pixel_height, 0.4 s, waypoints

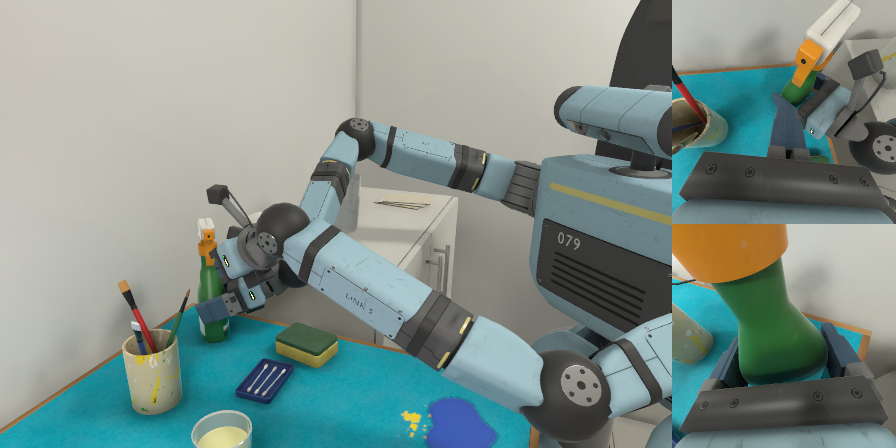R -237 422 825, -94 32 -15, -16 -1 99, 80. L -179 322 738, -62 57 54, 66 0 75, 0. Camera 491, 0 31 95, 100 0 0

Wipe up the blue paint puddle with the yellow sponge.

R207301067499500499490 L235254218500505500500
